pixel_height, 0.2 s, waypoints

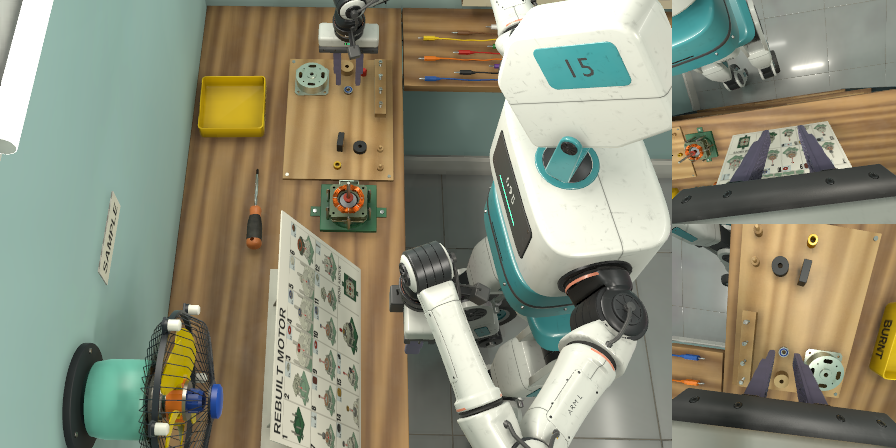R 21 1528 1180, 0 100 0, -100 0 3, 33. L 121 1295 473, 0 100 0, -2 0 -100, 51. Base. Camera 1578, 0 89 46, 100 1 0

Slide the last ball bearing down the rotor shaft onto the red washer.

R347082032500500500500 L411330283 B500500500
